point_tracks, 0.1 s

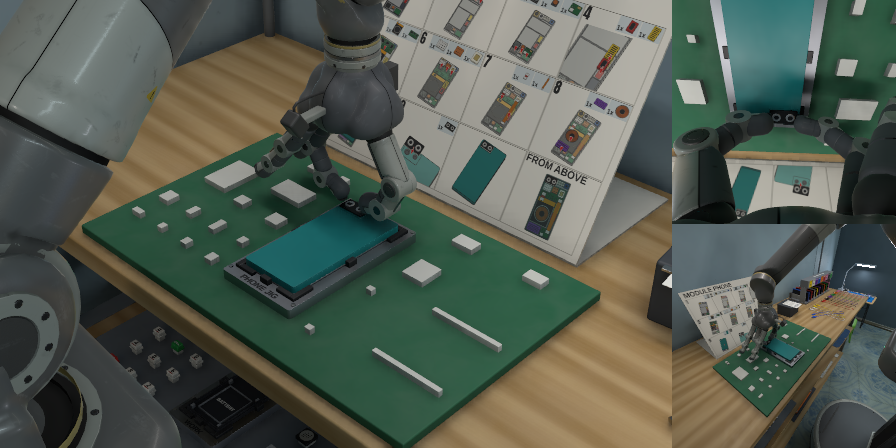R 21 -25 1205, 2 83 55, -70 -38 60, 22, tips 0 -24 158, 30 121 160, 0 22 160, -30 122 160. Base. Camera 692, -2 -83 -55
0: (352.3, 106.6, 1.139)
1: (366.9, 207.6, 1.193)
2: (340.3, 193.9, 1.218)
3: (0.000, -0.024, 0.158)
4: (0.030, 0.121, 0.160)
5: (0.000, 0.022, 0.160)
6: (-0.030, 0.122, 0.160)
base: (0.000, 0.000, 0.000)

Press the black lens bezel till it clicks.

0: (352.3, 106.5, 1.139)
1: (364.8, 206.4, 1.195)
2: (342.4, 194.8, 1.216)
3: (0.000, -0.022, 0.158)
4: (0.030, 0.124, 0.158)
5: (0.000, 0.018, 0.160)
6: (-0.030, 0.124, 0.157)
